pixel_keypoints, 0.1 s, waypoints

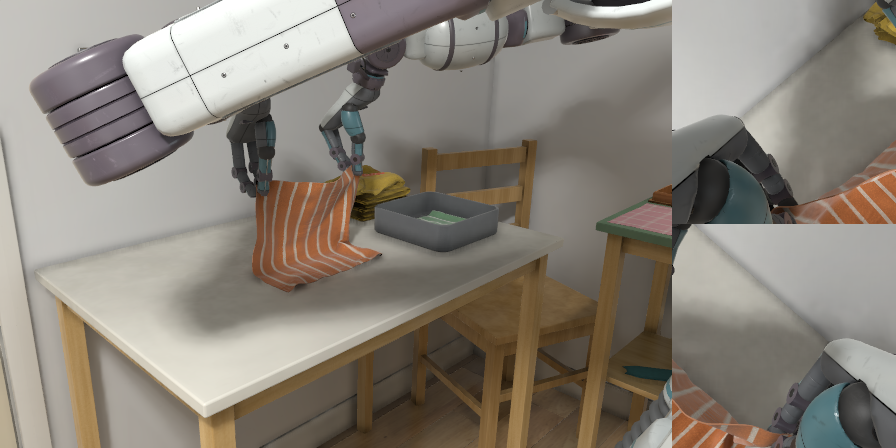R 34 -116 1250, 24 96 12, -76 11 64, 0, tips 21 49 154, 32 64 155, 6 61 154. L -134 -68 1096, 16 98 6, 54 -4 -84, 0, tips 21 -52 151, 30 -67 154, 6 -66 152. Camera 439, 0 -95 -30

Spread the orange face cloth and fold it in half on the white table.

R492347523510430522501433525t502519493i498486494m500494497 L404365527418461525412462529t502490496i500509497m500501500
